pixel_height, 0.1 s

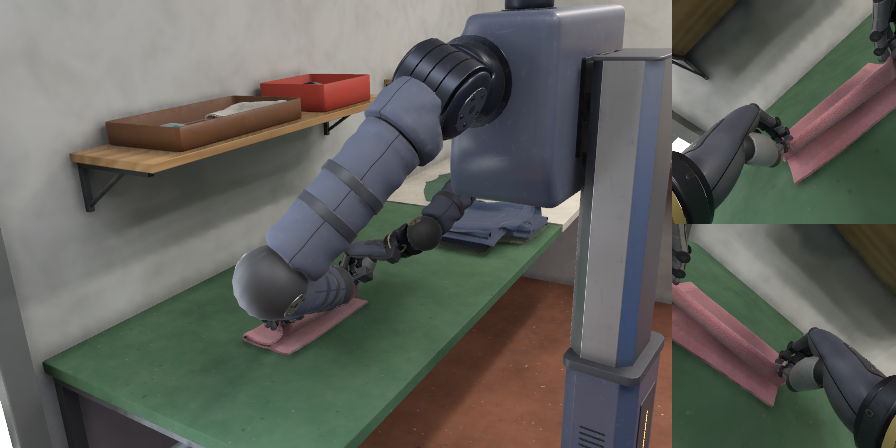R 0 592 1327, -35 92 19, -81 -40 43, 0, tips 16 47 121, 22 60 127, 2 55 126, -13 48 122, -28 50 109. L -133 591 1149, -27 91 30, 60 41 -69, 0, tips 13 -49 120, 23 -56 125, 4 -58 126, -12 -50 122, -27 -52 110. Base. Camera 647, -2 32 95, 100 5 0

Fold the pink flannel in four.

R352288041502500502500t505533478i497469485m503487493r500500500 L288328042502500501500t508470480i497524488m501515493r500500500l500500500 B500500500
